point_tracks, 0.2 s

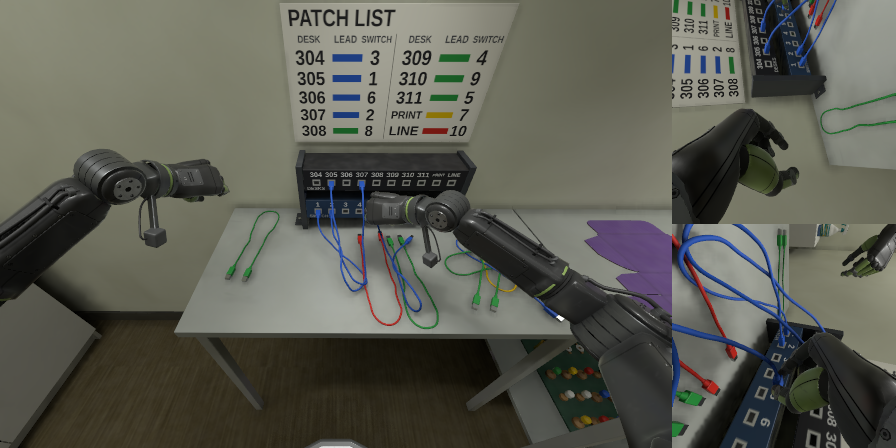R 108 -26 677, 0 -8 100, -100 0 0, 2, tips 15 35 124, 17 58 126, 6 45 63, -10 43 56, -22 42 51. L -298 -67 592, -32 11 94, -89 31 -34, 15, tips 15 -26 124, 15 -68 125, 7 -43 74, -10 -40 66, -21 -39 59. Base. Head 0 42. Camera 1350, 0 -75 -67
0: (383.8, 215.8, 0.557)
1: (379.1, 213.5, 0.677)
2: (371.0, 213.5, 0.677)
3: (0.015, 0.035, 0.124)
4: (0.017, 0.058, 0.126)
5: (0.006, 0.045, 0.063)
6: (-0.010, 0.043, 0.056)
7: (-0.022, 0.042, 0.051)
10: (199.5, 181.1, 0.479)
11: (201.1, 196.6, 0.586)
12: (216.9, 192.5, 0.598)
13: (0.015, -0.026, 0.124)
14: (0.015, -0.068, 0.125)
15: (0.007, -0.043, 0.074)
16: (-0.010, -0.040, 0.066)
17: (-0.021, -0.039, 0.059)
base: (0.000, 0.000, 0.000)
head: (0.000, 0.726)

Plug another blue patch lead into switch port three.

0: (366.0, 216.0, 0.557)
1: (364.1, 213.5, 0.677)
2: (356.7, 213.5, 0.677)
3: (0.016, 0.054, 0.117)
4: (0.019, 0.040, 0.118)
10: (199.0, 181.2, 0.479)
11: (200.8, 196.6, 0.586)
12: (216.5, 192.6, 0.597)
13: (0.015, -0.025, 0.124)
15: (0.007, -0.044, 0.073)
17: (-0.021, -0.039, 0.058)
